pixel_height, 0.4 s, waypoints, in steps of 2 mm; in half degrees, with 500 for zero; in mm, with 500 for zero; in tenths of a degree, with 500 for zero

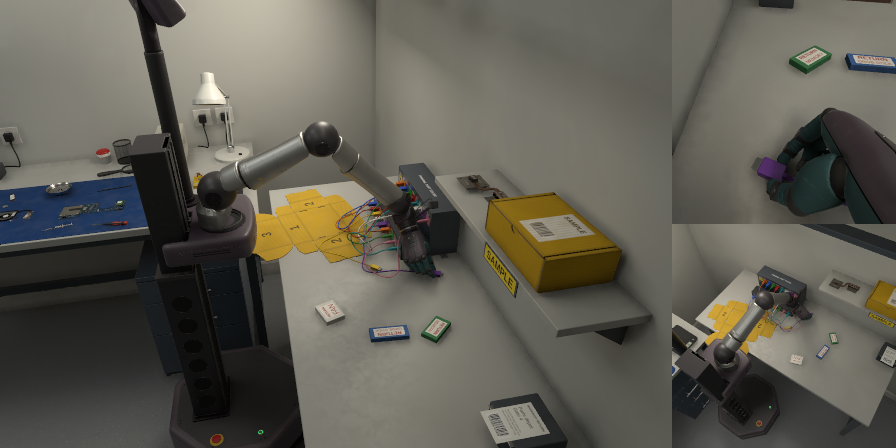R 267 953 1239, 50 86 -6, -18 4 -98, 7, tips 15 32 125, 15 65 126, 6 44 74, -10 41 66, -22 39 60. Base. Camera 1819, -2 53 85, 100 4 0

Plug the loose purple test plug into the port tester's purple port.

R431270432501500500493t501514495i502484495m500500495r500500495l501501497 B500500500
